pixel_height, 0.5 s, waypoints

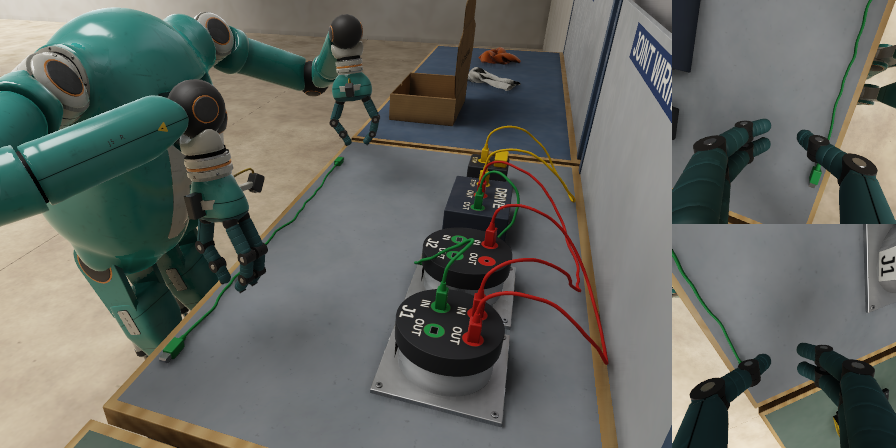R -146 424 599, 13 98 -17, 80 -21 -56, 28, tips 0 -23 145, 12 22 147, -12 22 146. L 47 423 1150, 11 98 -18, -98 14 12, 28, tips 0 23 146, 12 -22 147, -12 -22 147. Base. Camera 539, 0 49 87, 100 1 0

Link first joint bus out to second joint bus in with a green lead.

R170316059499467529499t500500500i500500500m500500500 L338139062539502508500t500500499i500500500m500501499 B500500500
